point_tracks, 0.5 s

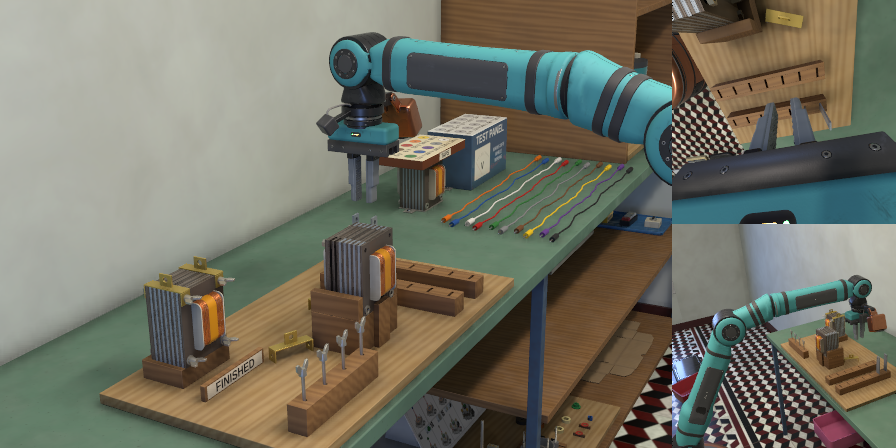R 47 -50 1589, 2 95 30, -86 -14 49, 18. Base. Camera 653, -3 -95 -31
0: (361.9, 122.7, 1.553)
1: (372.9, 194.3, 1.580)
2: (353.1, 191.6, 1.599)
base: (0.000, 0.000, 0.000)

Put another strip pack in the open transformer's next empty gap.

0: (372.0, 144.5, 1.664)
1: (382.1, 211.1, 1.691)
2: (363.6, 208.3, 1.710)
